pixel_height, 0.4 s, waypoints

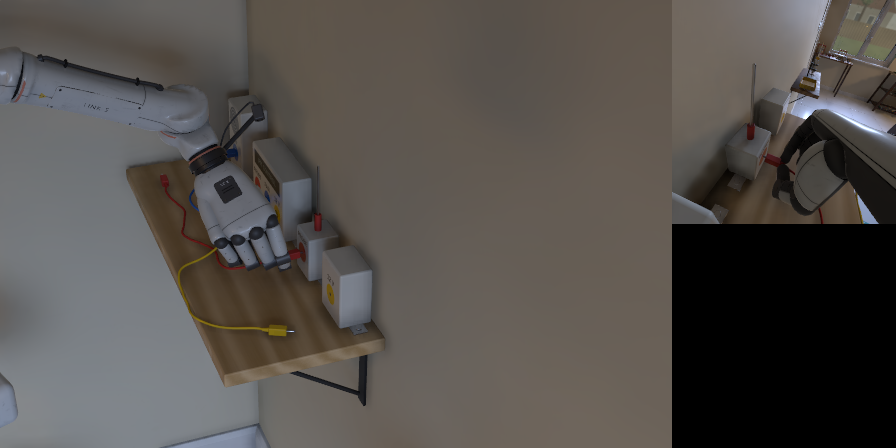R -80 1019 1550, 36 93 11, 37 -4 -93, 0, tips 24 53 156, 26 77 158, 9 62 93, -14 58 83, -30 58 75. Base. Camera 1050, 1 52 85, 100 -1 0

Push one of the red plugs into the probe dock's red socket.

R284261031500500500501t502513493i503487492m500502496r500502497l500502497 B500500500
